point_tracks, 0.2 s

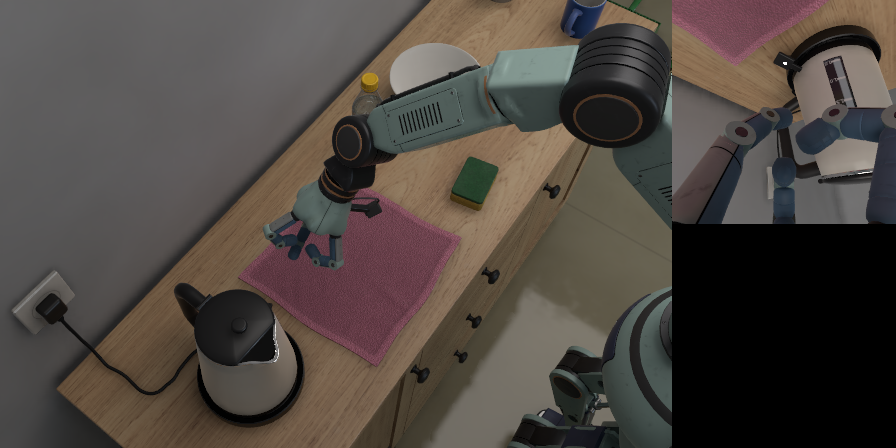R -66 47 1163, -44 65 62, -15 63 -77, 10, tips 0 0 147, 17 10 109, -17 10 108. Camera 1192, -2 -51 -86
0: (325.7, 202.0, 1.089)
1: (295.5, 246.1, 1.175)
2: (292.1, 258.1, 1.152)
3: (0.000, 0.000, 0.147)
4: (0.017, 0.010, 0.109)
5: (-0.017, 0.010, 0.108)

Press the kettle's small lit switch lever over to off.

0: (318.7, 200.0, 1.109)
1: (292.1, 247.0, 1.192)
2: (286.6, 257.5, 1.168)
5: (-0.016, 0.009, 0.108)
